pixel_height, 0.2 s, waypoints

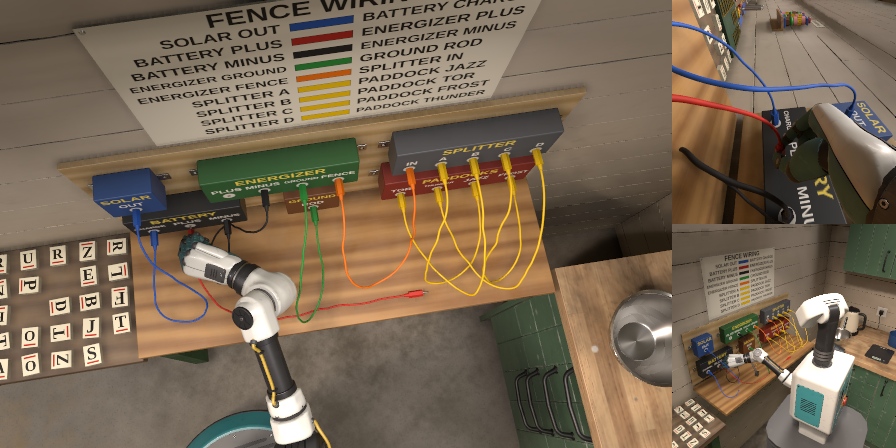R -291 1190 300, -38 53 76, -89 -43 -15, 0, tips 16 39 123, 16 61 126, 6 45 63, -10 43 56, -22 42 51. Base. Camera 1293, 0 96 27, 100 0 0

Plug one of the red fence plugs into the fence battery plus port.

R193238104500500500501t502527487i505472487m500500500r500500500l500500500 B500500500
